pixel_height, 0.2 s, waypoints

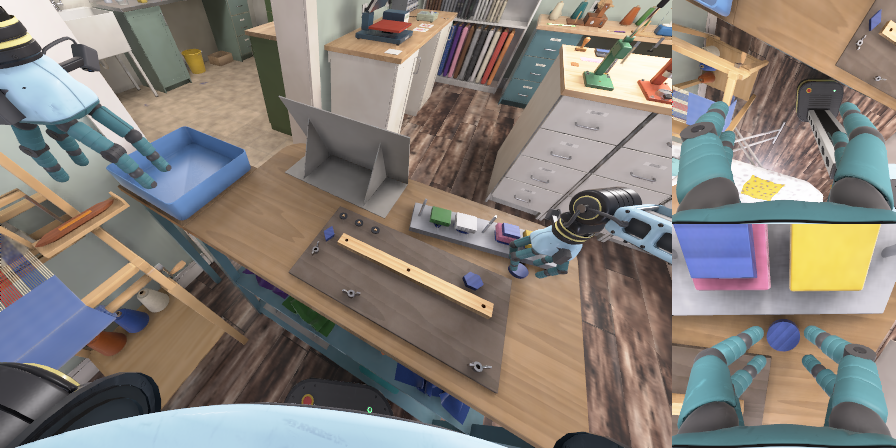R 491 534 291, 1 100 0, 94 -1 -35, 41, tips 19 -29 131, 19 29 131, -19 29 131, -19 -29 131. L -325 212 270, 0 100 0, 99 0 -11, 112, tips 19 66 131, 19 -66 131, -19 -66 131, -19 66 131. Base. Camera 575, 0 78 62, 100 0 0

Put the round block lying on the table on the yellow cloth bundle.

R521266023500500501498t500502500i500498500m500498500r500502500 L109167363 B500500500
